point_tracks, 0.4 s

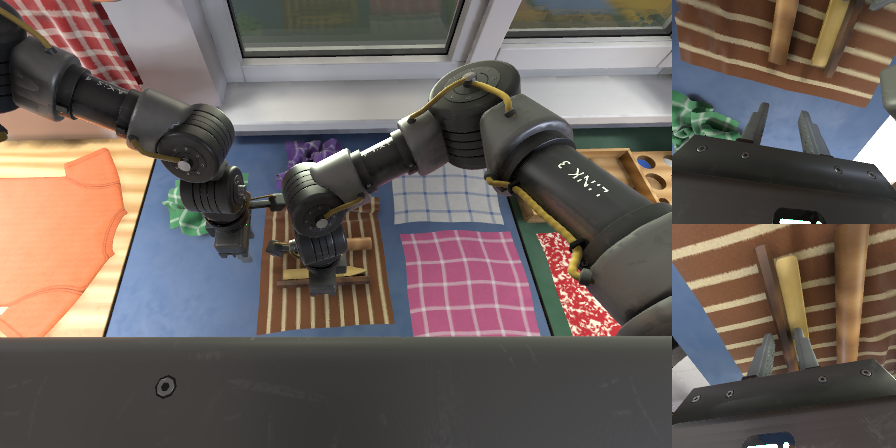R -26 118 697, 0 47 88, -5 -88 47, 28. L -181 45 675, 0 47 88, 5 88 -47, 42. Base. Head 0 62. Camera 1475, 0 -47 -88
0: (320.6, 257.6, 0.591)
1: (323.1, 290.2, 0.686)
2: (322.3, 268.3, 0.708)
10: (229.6, 216.7, 0.568)
11: (245.1, 259.4, 0.660)
12: (247.4, 231.5, 0.689)
base: (0.000, 0.000, 0.000)
head: (-0.001, 1.081)

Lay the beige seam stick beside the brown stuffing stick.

0: (321.9, 253.3, 0.572)
1: (324.4, 288.2, 0.666)
2: (323.4, 264.4, 0.690)
10: (229.7, 216.6, 0.568)
11: (245.2, 259.4, 0.660)
12: (247.4, 231.5, 0.689)
head: (-0.004, 1.082)
